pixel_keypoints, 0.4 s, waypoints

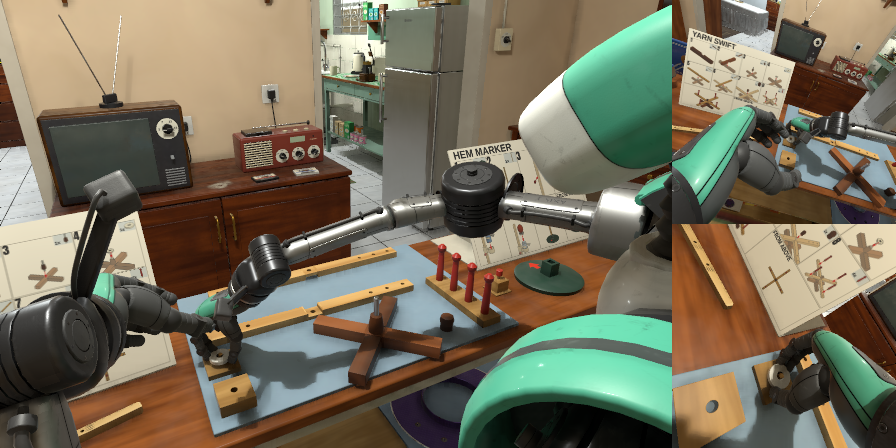R -200 225 785, 2 91 41, -94 -13 33, 28, tips 15 25 124, 24 69 125, 6 68 125, -10 42 56, -22 41 51. L -158 92 464, 48 29 82, 80 23 -55, 48, tips 15 -15 124, 21 -78 125, 4 -78 125, -12 -79 122, -27 -81 109. Base. Camera 552, -2 -92 -40

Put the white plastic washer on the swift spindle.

R379582487396675491379669485t501509498i499493499m500498499r500500500l501500501 L233603500366648503327617498t500500500i500500500m500500500r500500500 B500500500
